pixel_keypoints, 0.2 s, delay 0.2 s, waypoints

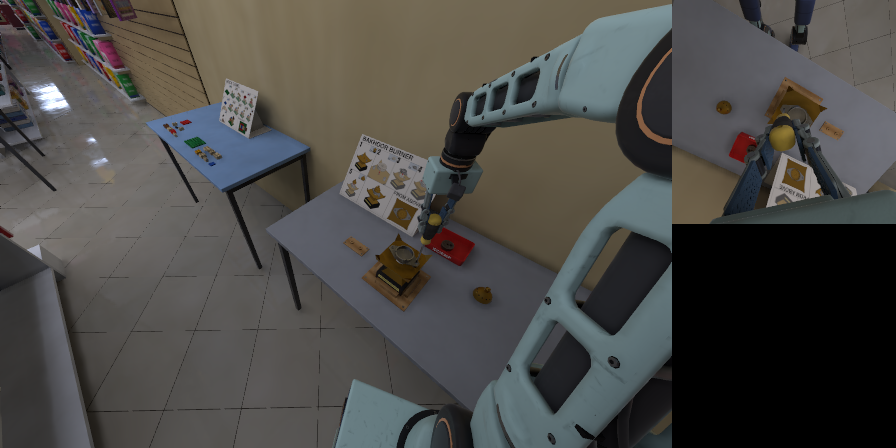R 248 2 614, 1 70 71, -100 1 0, 30. Base. Camera 750, 0 -70 -72

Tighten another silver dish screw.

R608446504600507484588494523
